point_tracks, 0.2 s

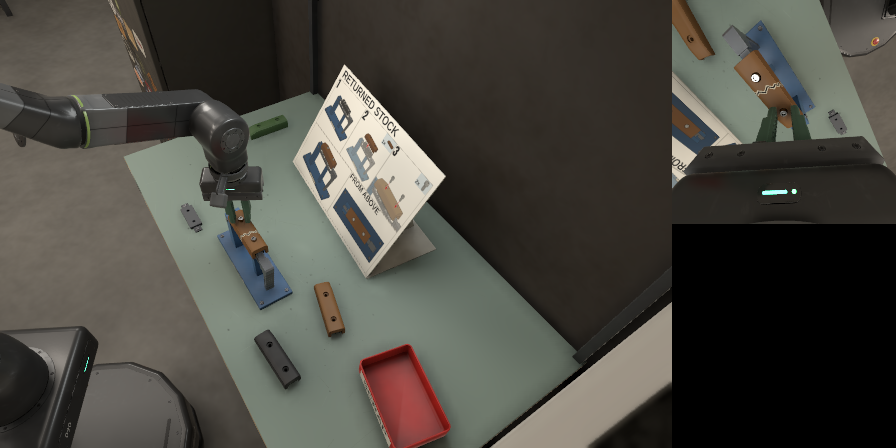R -198 -16 920, -2 63 78, -100 2 -5, 19. Base. Camera 865, 2 -63 -78
0: (229.7, 173.7, 0.826)
1: (248.7, 215.0, 0.921)
2: (229.4, 215.4, 0.919)
base: (0.000, 0.000, 0.000)

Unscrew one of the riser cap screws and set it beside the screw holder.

0: (229.7, 173.7, 0.826)
1: (244.0, 215.1, 0.920)
2: (234.0, 215.3, 0.919)
